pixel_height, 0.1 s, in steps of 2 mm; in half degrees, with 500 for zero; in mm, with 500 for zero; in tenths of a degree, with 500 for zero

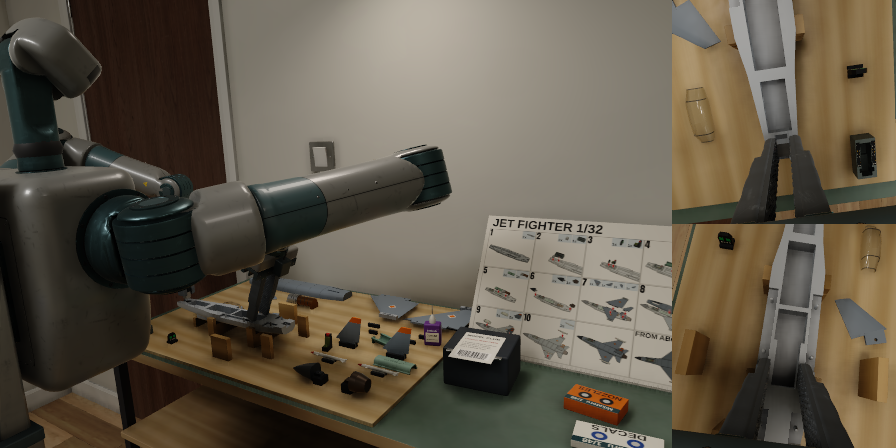R -205 436 1168, -31 93 22, 58 0 82, 30. L -409 419 1310, -1 100 0, -57 -1 -82, 13. Base. Camera 1315, -1 20 98, 100 6 0

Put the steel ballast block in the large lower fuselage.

R257312438500500500500 L186290446501500499497 B500500500
